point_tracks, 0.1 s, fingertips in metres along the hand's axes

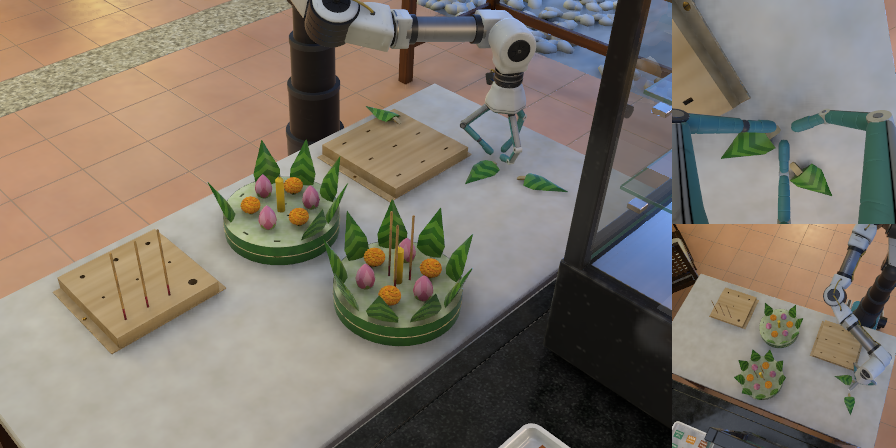R 361 -137 1875, 2 78 62, 97 14 -20, 23, tips 0 -18 167, 16 9 167, -15 9 167. Base. Camera 1056, -1 -78 -62
0: (502.7, 115.2, 1.800)
1: (487.2, 160.5, 1.879)
2: (506.7, 162.9, 1.870)
3 thumb: (0.000, -0.018, 0.167)
4 index: (0.016, 0.009, 0.167)
5 middle: (-0.015, 0.009, 0.167)
base: (0.000, 0.000, 0.000)

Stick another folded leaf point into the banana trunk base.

0: (501.7, 117.7, 1.802)
1: (486.3, 162.9, 1.881)
2: (505.7, 165.3, 1.872)
5 middle: (-0.016, 0.009, 0.167)
